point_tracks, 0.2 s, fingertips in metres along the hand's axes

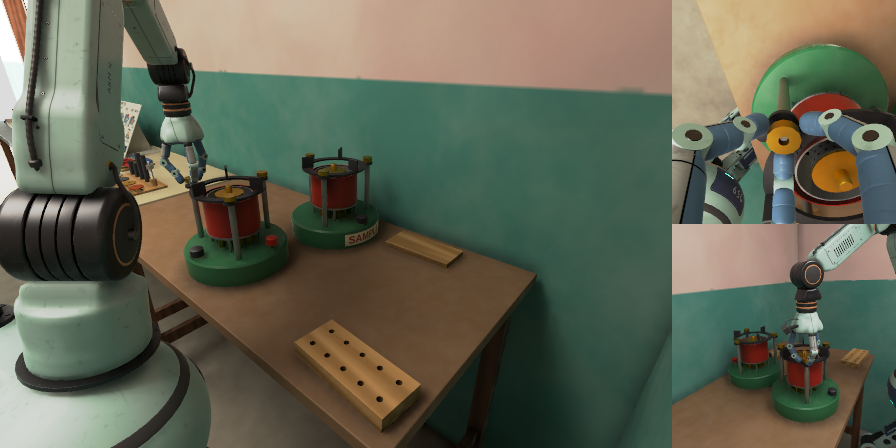R -357 -114 918, 2 90 43, 100 -5 6, 30, tips 0 -22 146, 20 11 146, -20 11 146. Base. Camera 506, -2 -90 -43
0: (179.9, 127.1, 0.867)
1: (179.1, 177.1, 0.917)
2: (199.8, 176.3, 0.920)
3 thumb: (0.000, -0.022, 0.146)
4 index: (0.020, 0.011, 0.146)
5 middle: (-0.020, 0.011, 0.146)
base: (0.000, 0.000, 0.000)

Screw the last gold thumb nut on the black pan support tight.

0: (179.9, 126.9, 0.867)
1: (178.4, 178.5, 0.906)
2: (200.3, 174.7, 0.930)
3 thumb: (0.000, -0.023, 0.146)
4 index: (0.021, 0.012, 0.146)
